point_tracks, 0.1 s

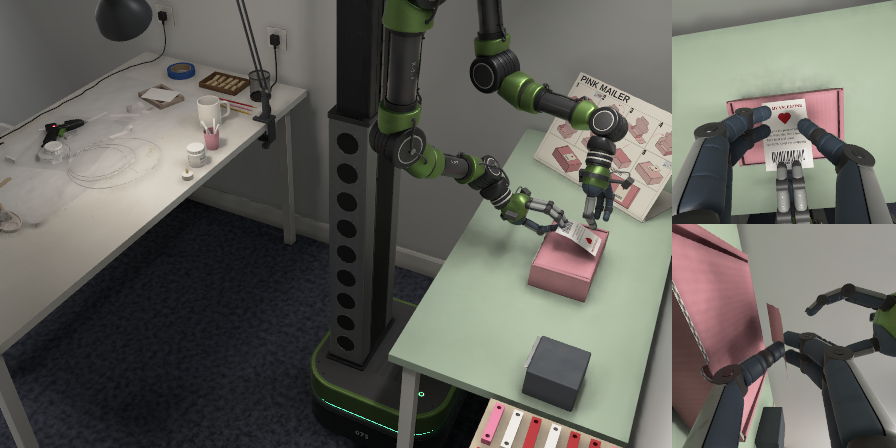R 572 0 1856, 88 35 -32, 7 -77 -64, 0, tips 0 -6 145, 12 7 147, -12 7 147. L 647 -12 1794, 20 84 50, -64 50 -58, 29, tips 0 24 146, 12 -22 147, -12 -22 147. Base. Camera 2052, 0 -80 -60
0: (513.5, 206.9, 1.895)
1: (557.3, 226.1, 1.863)
2: (559.4, 220.1, 1.850)
3: (0.000, -0.006, 0.145)
4: (0.012, 0.007, 0.147)
5: (-0.012, 0.007, 0.147)
10: (595.6, 175.7, 1.733)
11: (592.3, 223.1, 1.780)
12: (600.8, 213.3, 1.808)
13: (0.000, 0.024, 0.146)
14: (0.012, -0.022, 0.147)
15: (-0.012, -0.022, 0.147)
base: (0.000, 0.000, 0.000)

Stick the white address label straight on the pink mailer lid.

0: (512.3, 210.7, 1.904)
1: (555.4, 230.9, 1.874)
2: (557.7, 225.1, 1.861)
3: (0.000, 0.002, 0.141)
4: (0.012, -0.001, 0.143)
5: (-0.012, -0.001, 0.143)
10: (595.3, 177.7, 1.737)
11: (592.0, 225.0, 1.783)
12: (600.5, 215.1, 1.811)
